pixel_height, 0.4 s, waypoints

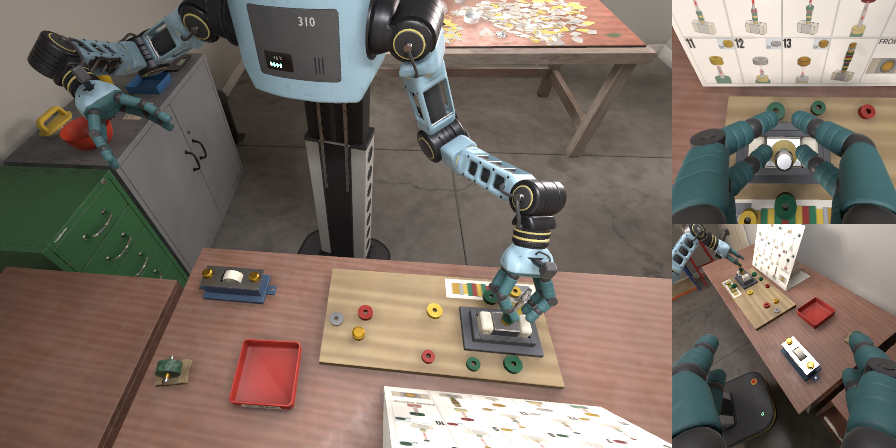R -415 391 568, 67 55 -50, -66 12 -74, 112, tips 19 -66 131, 19 66 131, -19 66 131, -19 -66 131. L 318 631 296, -7 79 -61, -99 0 12, 11, tips 19 14 129, 19 -13 129, -19 -19 130, -19 19 131. Base. Camera 775, -4 76 64, 100 6 0

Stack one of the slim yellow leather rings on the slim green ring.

R138139383 L515315124500500500499t500500500i500500500m500507498r500493498 B500500500
